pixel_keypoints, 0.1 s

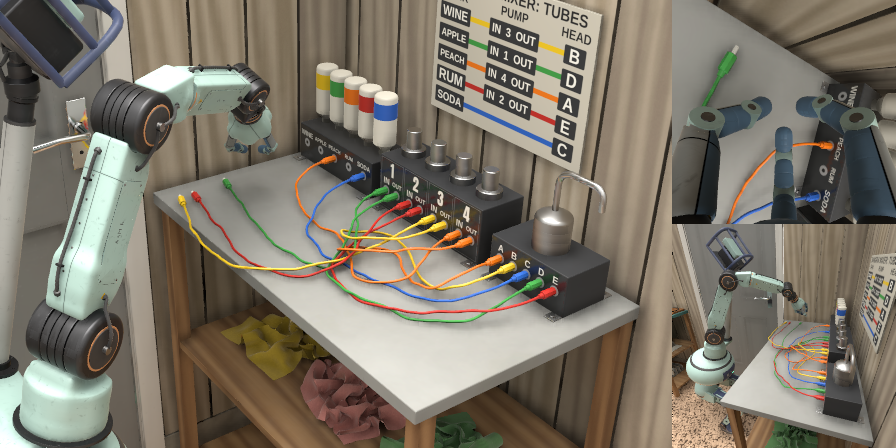R -177 -172 2110, -2 34 94, 86 -47 18, 27, tips 0 -21 147, 18 11 147, -19 11 146. Base. Camera 975, 1 -88 -48

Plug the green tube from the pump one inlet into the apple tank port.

R410358501399399500414384501t500501500i500500499m499501500 B500500500
